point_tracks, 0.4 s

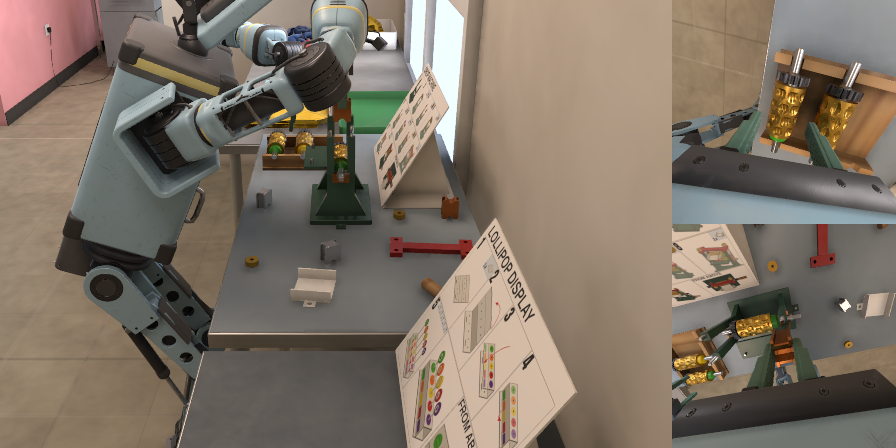R 14 -277 1589, 1 90 44, 0 44 -90, 25. L -165 -287 2038, -17 88 44, 99 15 8, 62. Base. Camera 762, 0 -89 -45
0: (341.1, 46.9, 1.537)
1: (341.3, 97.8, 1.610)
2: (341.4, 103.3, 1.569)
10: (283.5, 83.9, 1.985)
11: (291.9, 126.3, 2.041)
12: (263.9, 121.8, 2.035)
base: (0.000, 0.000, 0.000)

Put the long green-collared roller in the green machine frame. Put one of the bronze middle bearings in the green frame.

0: (341.5, 47.5, 1.538)
1: (341.6, 98.9, 1.606)
2: (341.7, 103.4, 1.574)
10: (283.4, 84.7, 1.987)
11: (291.7, 127.0, 2.043)
12: (263.8, 122.5, 2.037)
